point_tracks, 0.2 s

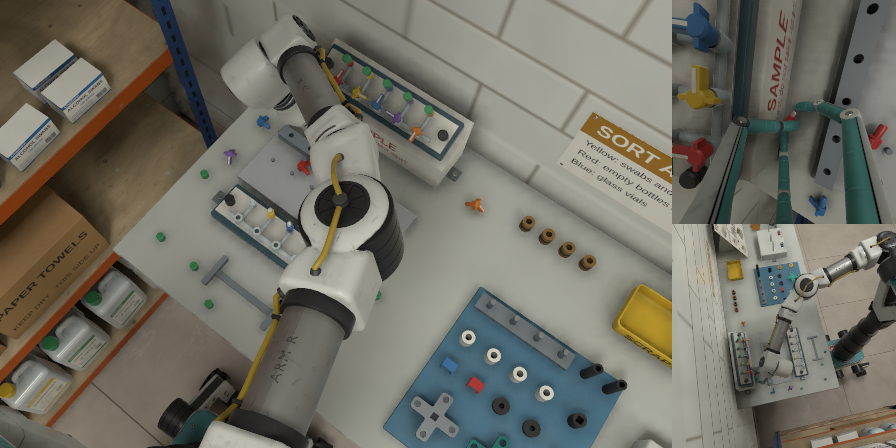R 5 -188 1146, 43 10 90, -76 58 30, 37, tips 0 21 185, 24 13 200, -23 13 200. Base. Camera 1006, 0 -38 -92
0: (308.2, 106.1, 1.038)
1: (349.5, 113.9, 1.137)
2: (326.4, 133.0, 1.154)
3: (0.000, 0.021, 0.185)
4: (0.024, 0.013, 0.200)
5: (-0.023, 0.013, 0.200)
base: (0.000, 0.000, 0.000)

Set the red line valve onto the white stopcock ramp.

0: (308.0, 106.3, 1.038)
1: (348.7, 114.6, 1.138)
2: (327.0, 132.4, 1.154)
3: (0.000, 0.021, 0.186)
4: (0.019, 0.011, 0.200)
5: (-0.019, 0.011, 0.200)
